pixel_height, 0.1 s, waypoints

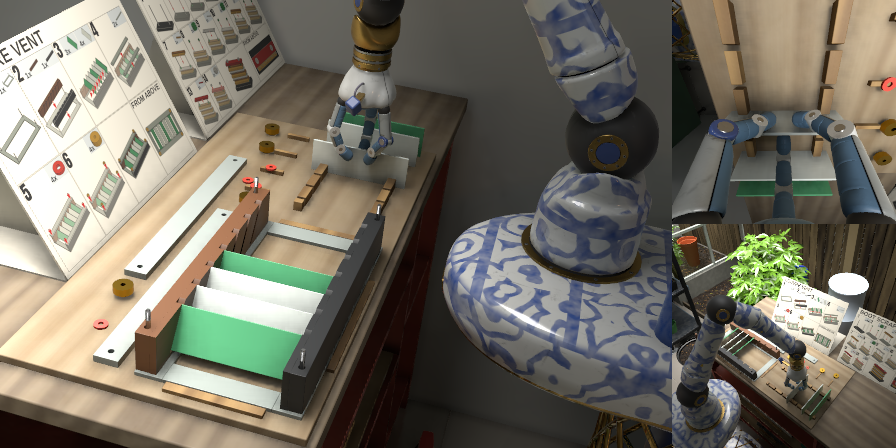R 99 644 1318, -1 100 0, -69 0 72, 22, tips 0 -19 146, 17 10 147, -17 9 146. Camera 707, 5 51 86, 100 -9 0

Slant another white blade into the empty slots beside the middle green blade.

R359152061500500500501i501499501
